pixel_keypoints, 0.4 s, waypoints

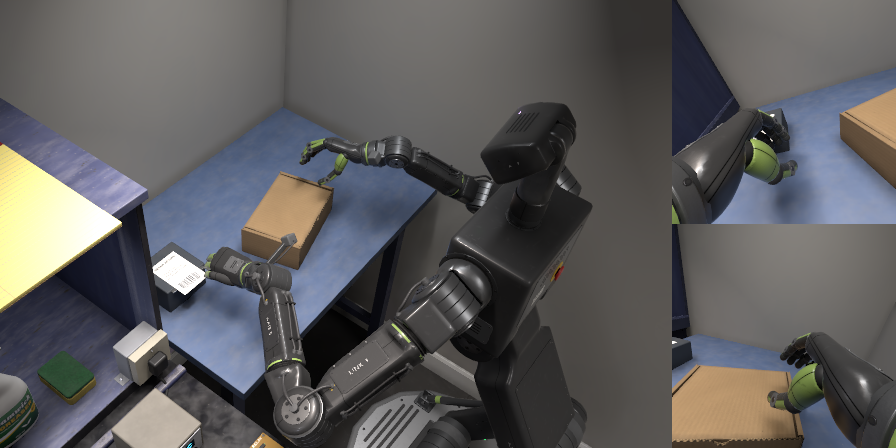R -57 -136 1715, -71 60 37, -64 -77 4, 53, tips 15 13 124, 21 81 126, 4 81 125, -13 82 121, -27 84 109. L -240 103 1547, -15 28 95, 85 53 -2, 32, tips 15 -24 125, 21 -70 125, 4 -71 125, -12 -71 122, -27 -73 109. Base. Camera 1294, 9 -70 -71

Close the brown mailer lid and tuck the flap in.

R510373501487436500467400501t500500500i500500500m500500500r500500500l500500500 L389578494375604487360578480t500500500i500500500m500500500l500500500 B500500500
